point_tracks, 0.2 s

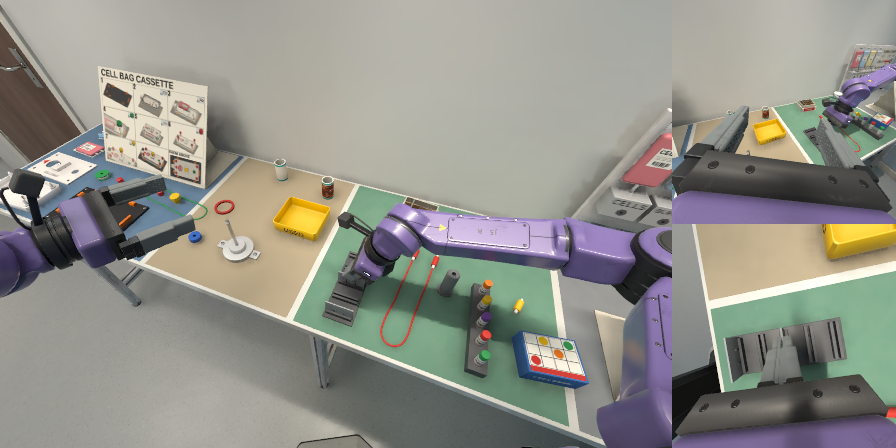R 33 113 663, -40 49 78, 36 -69 62, 1. L -260 -32 458, 72 -39 57, 66 64 -39, 94. Base. Camera 624, 0 -66 -75
0: (376.5, 250.7, 0.570)
1: (348.2, 276.6, 0.656)
2: (351.3, 269.1, 0.670)
10: (75.4, 234.8, 0.390)
11: (186.0, 226.2, 0.436)
12: (154.2, 181.6, 0.481)
base: (0.000, 0.000, 0.000)

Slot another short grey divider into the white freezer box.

0: (376.4, 250.8, 0.570)
1: (348.2, 276.4, 0.657)
2: (351.1, 269.3, 0.669)
10: (75.5, 234.8, 0.390)
11: (186.0, 226.2, 0.436)
12: (154.2, 181.5, 0.481)
